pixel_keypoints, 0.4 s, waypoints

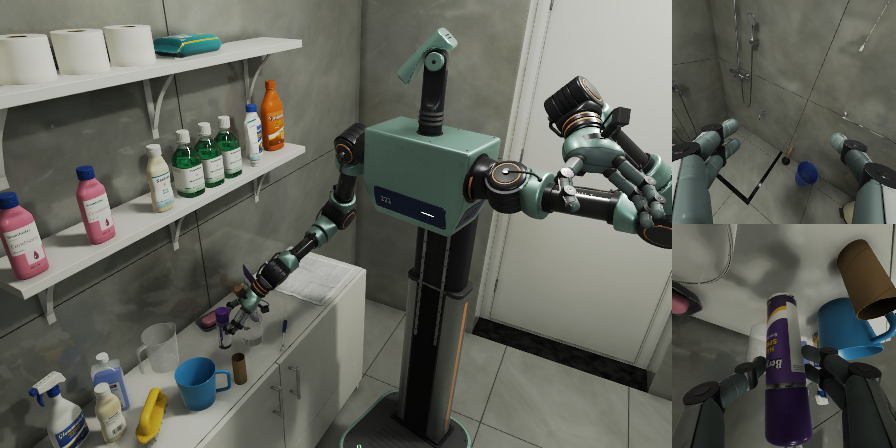R -358 322 1496, -70 71 3, 40 43 -81, 35, tips 0 -26 144, 12 26 146, -12 26 146. L 391 -22 658, -8 79 -61, -99 -14 -6, 100, tips 0 60 146, 12 -57 147, -12 -57 147. Camera 1135, 0 -88 -47

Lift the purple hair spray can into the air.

R410595467383635456387645465t500530487i500475491m500475491 L732422493702507517769534510t500490500i500509500m500509500
